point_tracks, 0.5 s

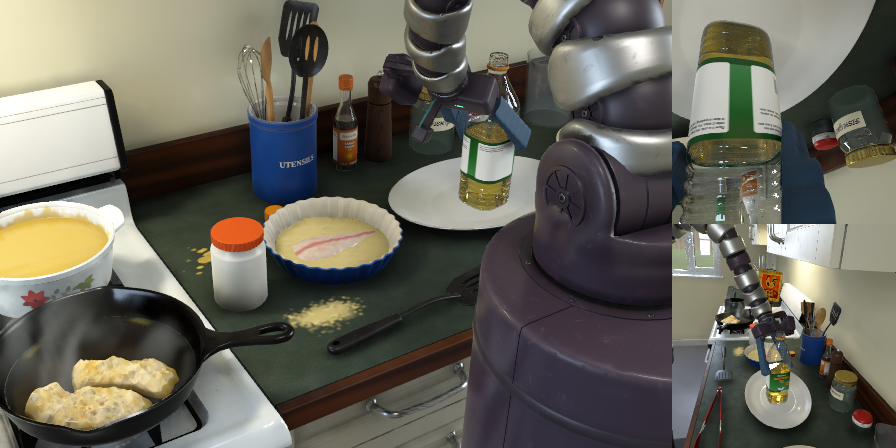R 232 -167 1491, 31 30 90, -89 -24 39, 89. Camera 746, 1 -86 -51
0: (454.4, 98.2, 1.383)
1: (497.0, 134.1, 1.470)
2: (437.9, 121.7, 1.512)

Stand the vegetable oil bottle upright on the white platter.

0: (450.4, 96.6, 1.379)
1: (500.8, 134.3, 1.461)
2: (427.2, 118.9, 1.514)
